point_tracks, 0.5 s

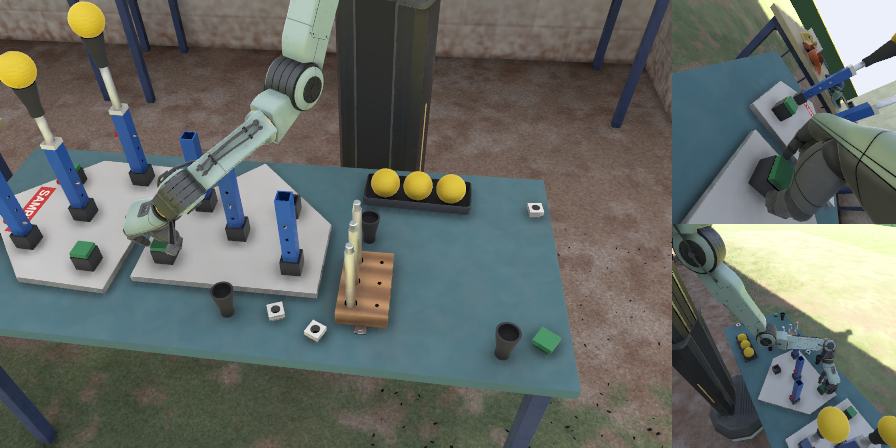R -398 44 1278, 8 43 90, -98 -11 14, 35, tips 19 19 148, 19 94 150, 8 52 88, -13 49 78. Base. Camera 991, -3 -71 -71
0: (139.1, 218.8, 1.170)
1: (170.9, 243.6, 1.274)
2: (148.2, 240.8, 1.282)
3: (0.019, 0.019, 0.148)
4: (0.019, 0.094, 0.150)
5: (0.008, 0.052, 0.088)
6: (-0.013, 0.049, 0.078)
base: (0.000, 0.000, 0.000)

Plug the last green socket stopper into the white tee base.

0: (136.9, 213.2, 1.152)
1: (169.0, 238.4, 1.257)
2: (146.5, 236.1, 1.263)
3: (0.019, 0.020, 0.149)
4: (0.020, 0.092, 0.150)
5: (0.008, 0.053, 0.089)
6: (-0.014, 0.049, 0.080)
